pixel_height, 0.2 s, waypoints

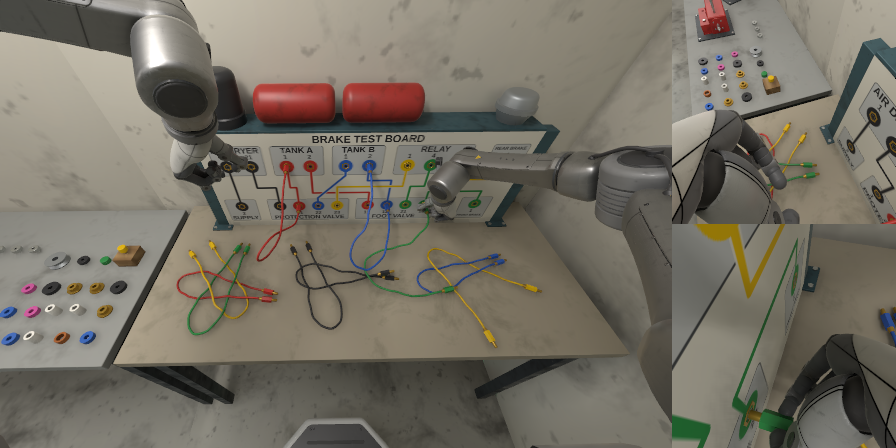R 303 613 622, -38 81 45, 90 44 -3, 3, tips 17 35 123, 19 61 122, 7 49 67, -12 47 60. L -206 302 415, 35 83 44, 92 -39 1, 10, tips 17 -32 123, 18 -70 124, 7 -47 80, -11 -43 71. Base. Head -1 47. Camera 703, 0 74 68, 100 0 0

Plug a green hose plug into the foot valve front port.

R425210091500500500497t498524489i504481489m500500500r501499501 L229171401500500500501t500501500i500500500m500500500r500500500 B500500500
